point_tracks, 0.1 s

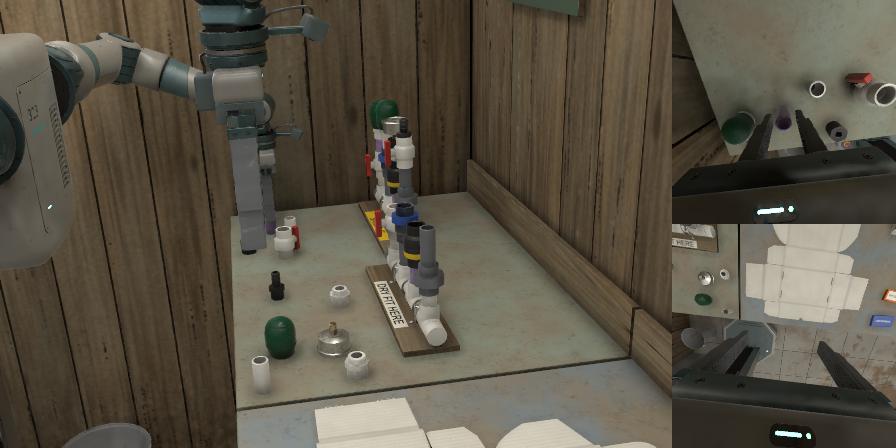R -92 -10 845, 6 93 36, 11 35 -93, 128. L -163 -27 1869, 6 93 35, 14 34 -93, 43. Base. Camera 682, -6 -93 -36
0: (240.7, 106.5, 0.803)
1: (251.5, 192.8, 0.914)
2: (252.5, 238.1, 0.776)
10: (263.7, 164.8, 1.827)
11: (269.1, 216.3, 1.840)
12: (267.6, 207.8, 1.899)
base: (0.000, 0.000, 0.000)

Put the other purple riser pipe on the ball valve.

0: (240.9, 106.6, 0.803)
1: (251.7, 192.9, 0.914)
2: (252.7, 238.3, 0.776)
10: (263.7, 164.9, 1.827)
11: (268.5, 213.4, 1.861)
12: (268.1, 210.7, 1.879)
